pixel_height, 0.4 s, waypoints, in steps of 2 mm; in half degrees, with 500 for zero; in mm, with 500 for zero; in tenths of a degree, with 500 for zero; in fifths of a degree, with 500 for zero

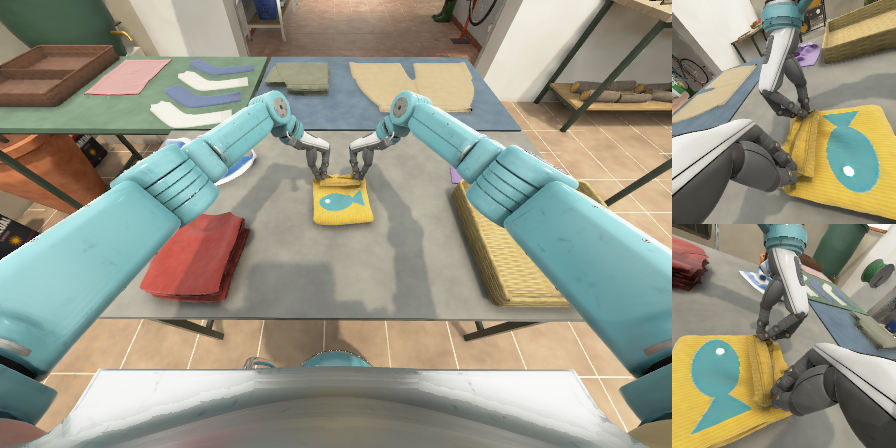R 69 468 489, -4 97 -25, -72 14 67, 0, tips 13 41 125, 22 51 126, 5 54 124. L -48 468 487, 5 96 -26, -73 -14 -67, 0, tips 14 -41 125, 21 -52 126, 3 -53 123. Base. Head 0 56. Camera 1331, 0 83 56, 100 0 0

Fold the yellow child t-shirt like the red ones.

R358174431500500500502t502492499i499510500m499511501 L319174432500500500503t501508498i500489500m501487501 E500499
